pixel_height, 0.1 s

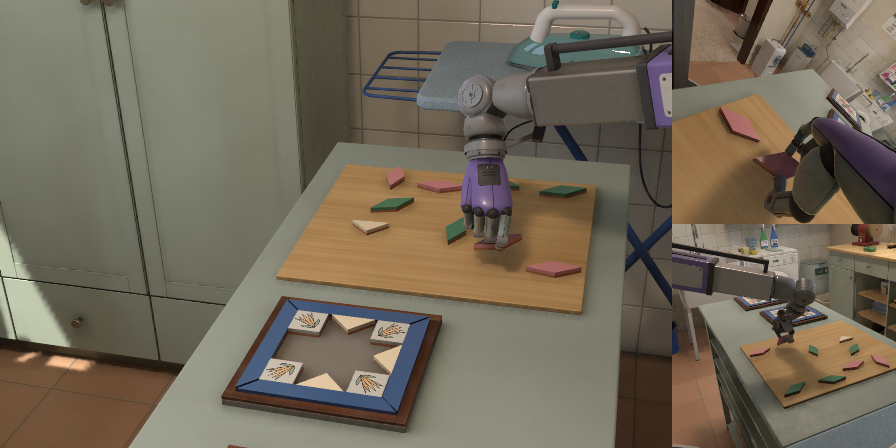R 218 775 1332, 1 100 0, -6 0 -100, 10, tips 17 25 104, 18 69 105, 7 32 73, -8 29 67, -16 30 59. Base. Camera 814, -2 48 88, 100 4 0

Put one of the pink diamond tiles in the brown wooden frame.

R473260039500505501490t501504498i501495498m500500500r500500498l501500501 B500500500
